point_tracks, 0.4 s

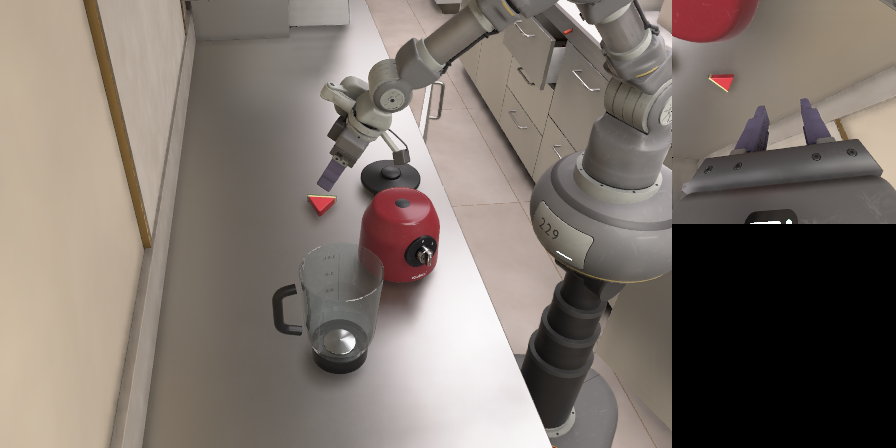R -9 -92 1194, -45 62 65, -34 56 -76, 46. Camera 918, 1 -77 -64
0: (360.0, 129.2, 1.116)
1: (336.0, 165.9, 1.219)
2: (324.1, 183.2, 1.169)

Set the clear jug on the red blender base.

0: (367.7, 131.0, 1.071)
1: (335.6, 173.8, 1.162)
2: (335.1, 193.8, 1.109)
